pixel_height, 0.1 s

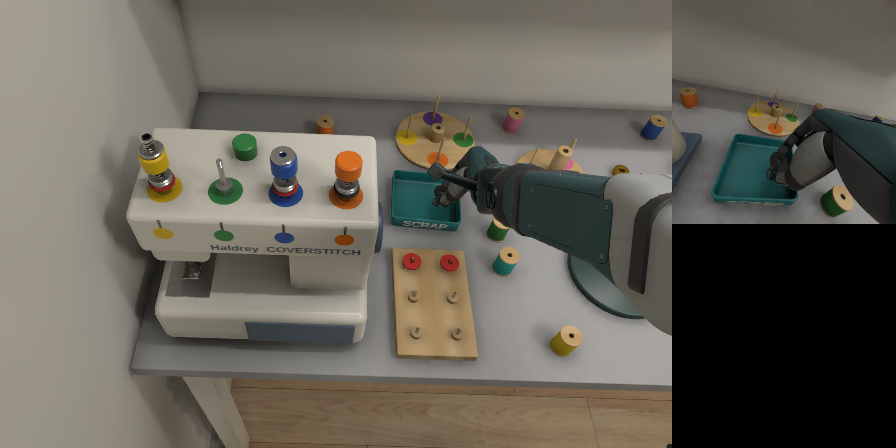R 193 636 512, -35 91 21, 46 -3 89, 12, tips 15 28 124, 15 65 126, 6 45 62. Base. Camera 687, 3 82 57, 100 -4 0

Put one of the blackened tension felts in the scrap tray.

R441190045500500500488t502511497i502489497m500500500 B500500500
